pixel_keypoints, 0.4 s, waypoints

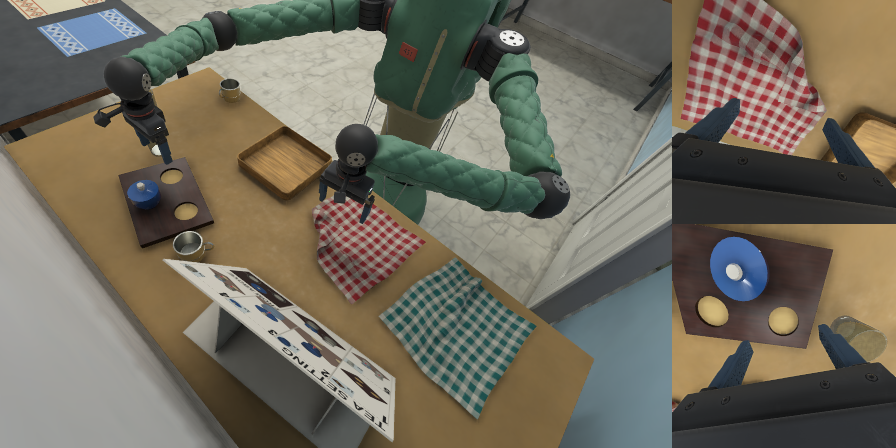R -485 -199 919, -13 57 81, -77 -57 28, 87. L 18 -43 875, -12 57 81, -85 -48 21, 110. Base. Camera 1618, 12 -57 -81

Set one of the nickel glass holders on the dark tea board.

R339289611362356603337332598 L513426500 B500500500
